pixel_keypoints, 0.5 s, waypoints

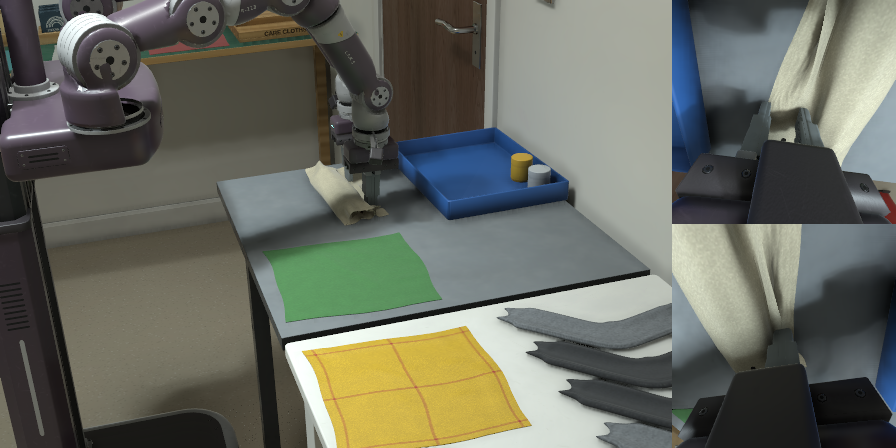R 67 -44 1819, 2 89 46, 97 -13 22, 0. L 47 -106 1943, 7 91 40, -96 16 -21, 32. Base. Camera 766, -5 -90 -43

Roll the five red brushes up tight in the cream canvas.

R534381501529468501538466501 L517341501509427501533421501 B500500500
